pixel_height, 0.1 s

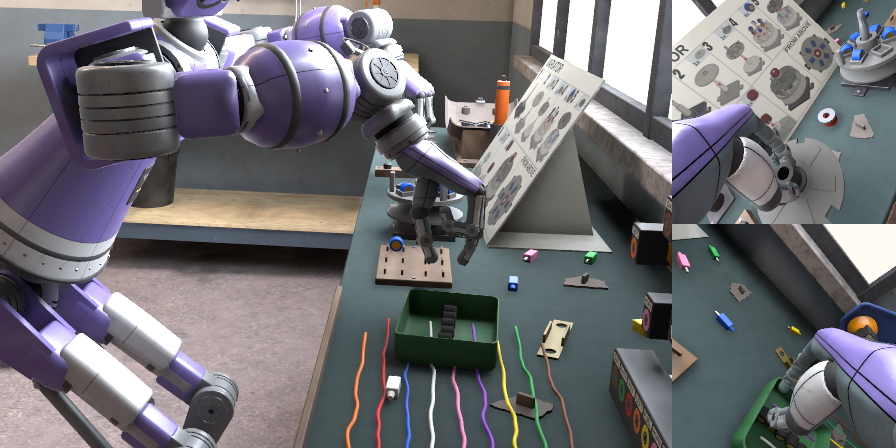R 142 317 953, -1 98 -18, 100 0 -7, 11, tips 15 28 125, 15 65 126, 6 43 74, -10 40 66. L 146 288 1593, 0 100 0, -83 0 56, 16, tips 15 -30 124, 23 -61 125, 6 -60 125, -10 -43 55. Base. Camera 400, 1 29 96, 100 -2 0

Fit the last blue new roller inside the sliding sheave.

R435236088498460500499t500500500i500500500m500500499r500500499 L407132114500500500486t502482494i498511496m500511495r500500500 B500500500
